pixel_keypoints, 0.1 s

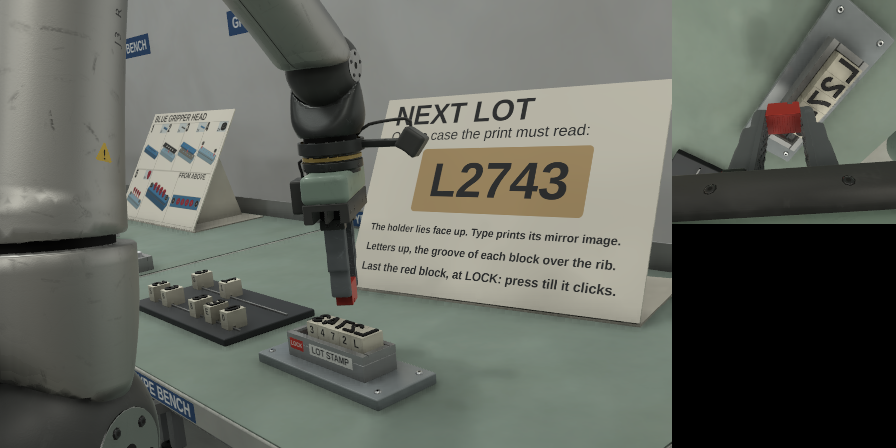R 9 61 777, 10 98 19, -20 20 -96, 27. Camera 1150, -10 -98 -19

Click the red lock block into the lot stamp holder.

R472418508489578489478585527
